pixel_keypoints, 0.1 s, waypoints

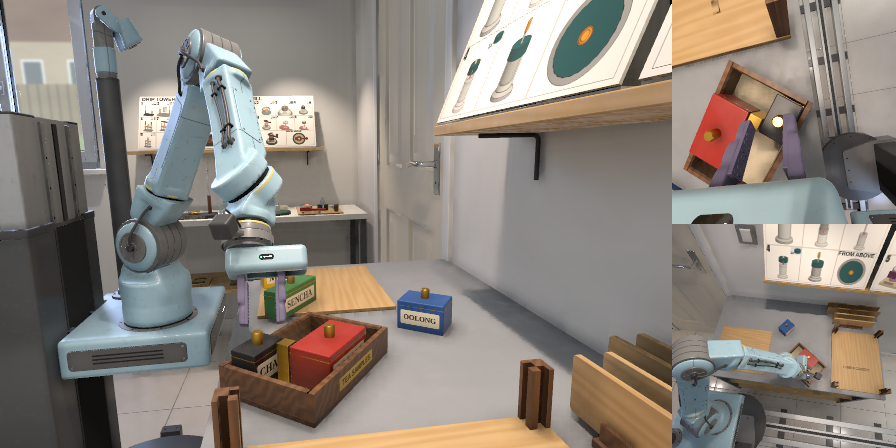R -110 116 526, 10 91 -41, -99 5 -13, 34. Base. Camera 291, -2 -99 -16

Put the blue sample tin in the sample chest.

R434482526458603528416606527 B500500500
